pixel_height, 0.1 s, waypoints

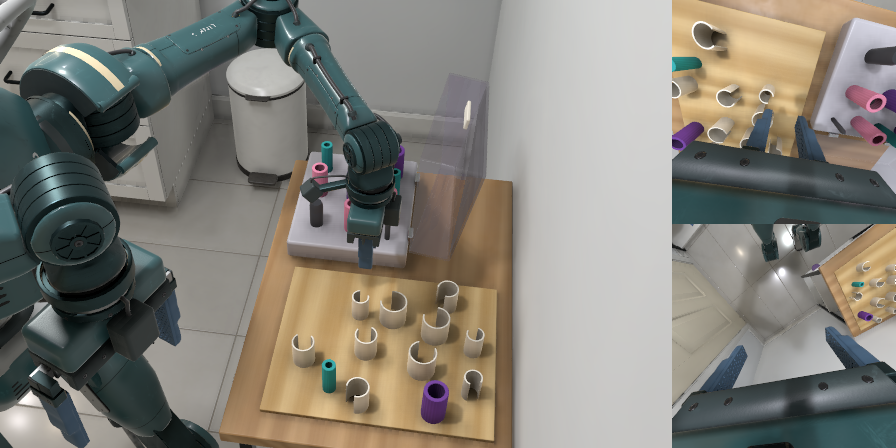R -186 597 391, 0 100 0, 52 0 85, 110. L 47 916 831, 0 100 1, 19 -1 98, 33. Base. Camera 1040, 0 72 70, 100 0 0

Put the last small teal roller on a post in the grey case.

R123379442500500500500 L338327104499506499500 B500500500
